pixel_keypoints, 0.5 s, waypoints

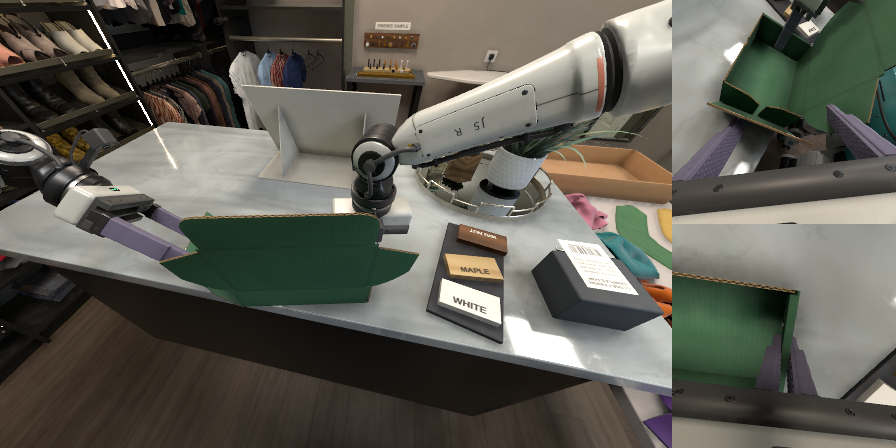R 57 86 495, 0 71 70, 100 -2 2, 9. L -236 47 405, 78 53 33, 29 16 -94, 123. Base. Head 0 45. Camera 433, 0 -71 -70

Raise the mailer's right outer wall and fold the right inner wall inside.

R531500503521559503530558502 L306477543348553478388521486 B500500500
